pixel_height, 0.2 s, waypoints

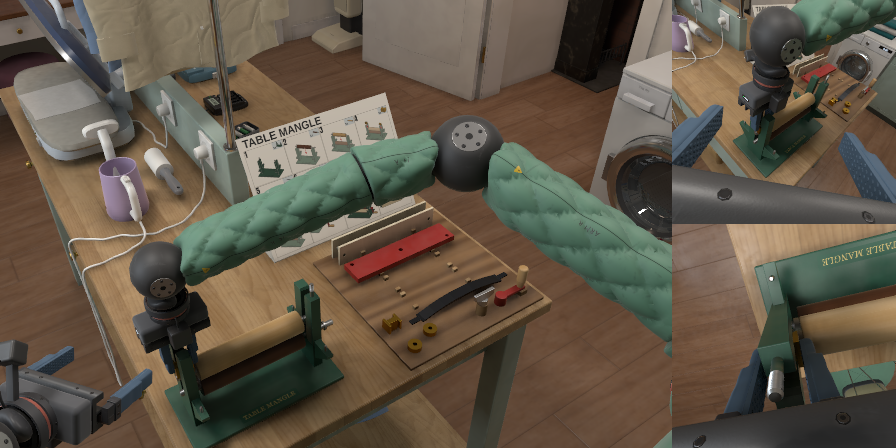R -278 870 732, -1 100 0, 84 0 54, 31. L -311 667 549, 31 37 88, 94 0 -33, 110. Base. Camera 1032, -1 62 79, 100 1 0

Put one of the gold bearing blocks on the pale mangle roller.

R180359162500500500515 L103367365500500500500 B500500500
